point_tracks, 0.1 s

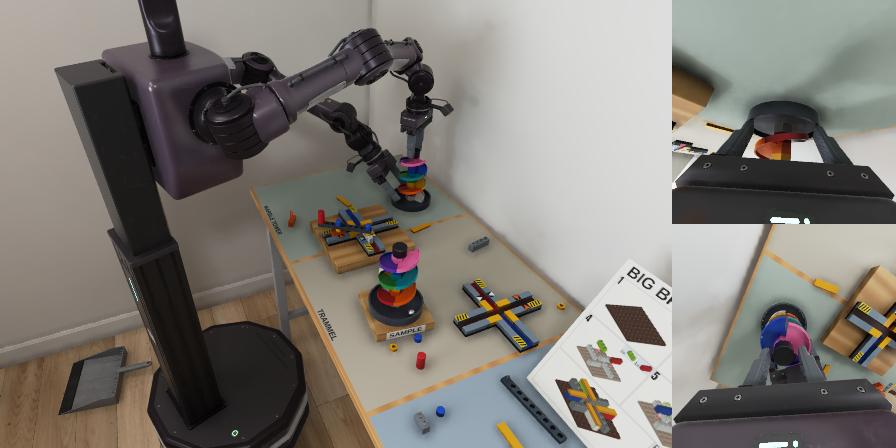R 229 -215 1333, 2 81 59, -55 50 -67, 39. L 199 -108 1427, 62 74 26, 35 -56 75, 85. Base. Camera 797, -2 -81 -59
0: (416.9, 110.0, 1.262)
1: (417.9, 145.3, 1.352)
2: (409.0, 153.3, 1.313)
10: (375.5, 158.6, 1.396)
11: (402.6, 180.1, 1.466)
12: (394.2, 197.0, 1.387)
base: (0.000, 0.000, 0.000)

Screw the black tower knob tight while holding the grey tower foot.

0: (417.9, 110.3, 1.263)
1: (413.7, 145.0, 1.357)
2: (414.6, 154.2, 1.309)
10: (375.4, 160.7, 1.399)
11: (402.1, 182.1, 1.471)
12: (393.8, 199.2, 1.392)
